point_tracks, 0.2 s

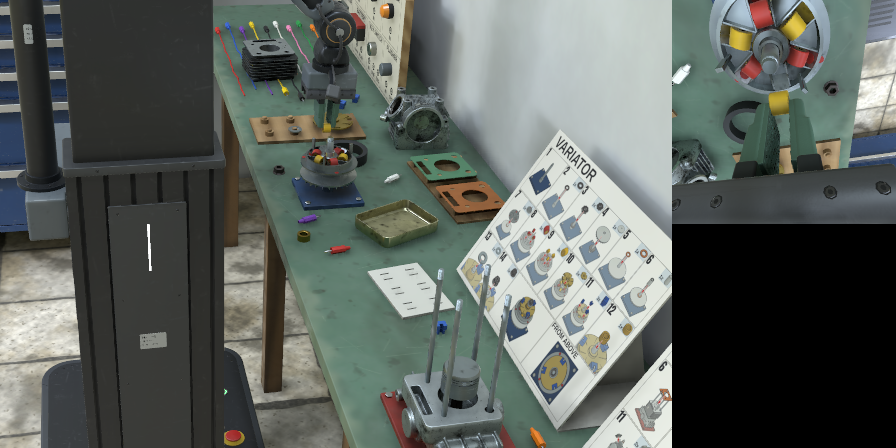R -21 -204 1950, -10 87 49, -96 4 -26, 13. Base. Camera 946, 6 -86 -50
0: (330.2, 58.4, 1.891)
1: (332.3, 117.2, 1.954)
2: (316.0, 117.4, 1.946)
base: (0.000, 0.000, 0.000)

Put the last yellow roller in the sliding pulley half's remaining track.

0: (330.3, 61.3, 1.895)
1: (329.3, 119.9, 1.956)
2: (319.3, 120.1, 1.951)
